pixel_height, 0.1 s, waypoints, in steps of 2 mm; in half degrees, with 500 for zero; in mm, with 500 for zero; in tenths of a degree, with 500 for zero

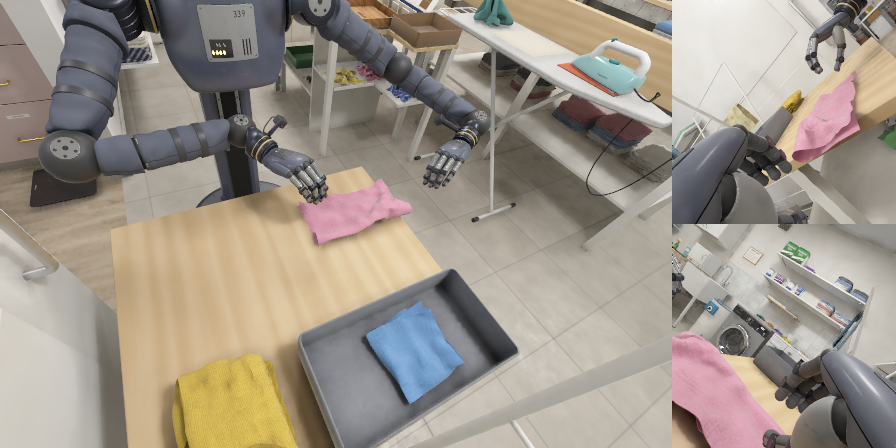R 12 520 504, 53 77 -35, 64 -64 -42, 30, tips 15 24 124, 21 69 125, 4 69 125, -12 70 122, -28 72 109. L 332 556 626, -30 81 -50, 58 57 58, 40, tips 15 -19 125, 21 -74 125, 4 -75 125, -12 -75 122, -27 -77 110. Base. Camera 1389, 9 77 63, 99 -12 0

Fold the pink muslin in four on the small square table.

R314194434500500500501t500500500i500500500m500500500r500500500l500500500 L428173429465509513501t500500500i500500500l500500500 B500500500
